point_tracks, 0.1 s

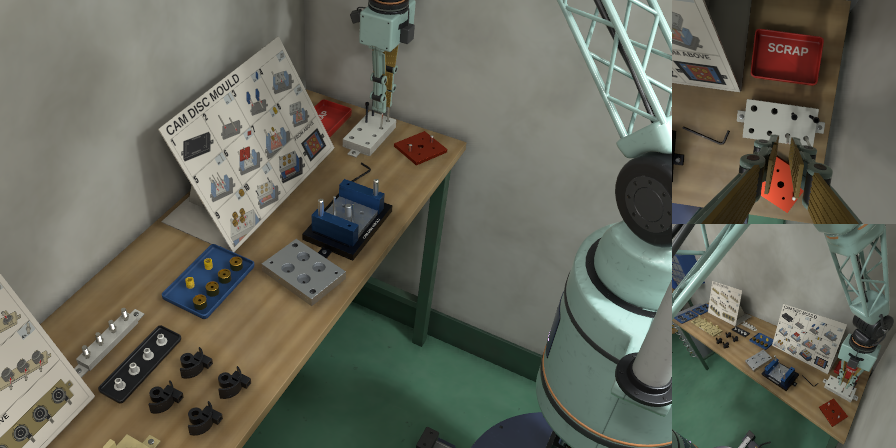R 112 -298 1812, -1 75 66, 50 -57 65, 18. Camera 1122, 1 -73 -68
0: (384.3, 53.8, 1.732)
1: (377.8, 102.4, 1.799)
2: (385.1, 95.1, 1.824)

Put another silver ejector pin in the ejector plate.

0: (385.0, 55.3, 1.737)
1: (378.5, 103.2, 1.807)
2: (385.8, 95.6, 1.831)
